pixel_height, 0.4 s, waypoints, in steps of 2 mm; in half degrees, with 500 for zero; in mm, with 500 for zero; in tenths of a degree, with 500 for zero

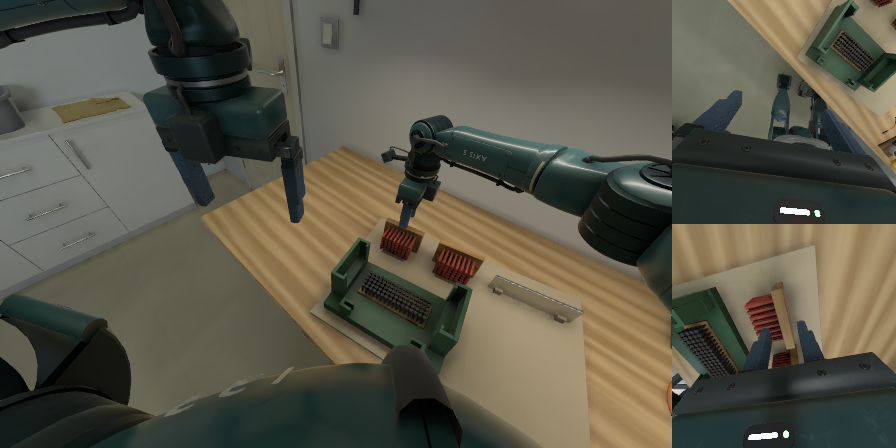R 176 413 448, -1 100 0, 55 1 84, 36. L -104 187 229, 0 100 0, 97 0 -25, 110. Base. Camera 1323, 0 70 72, 100 0 0

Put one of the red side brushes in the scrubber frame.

R404224442501500499500 L248201568 B500500500
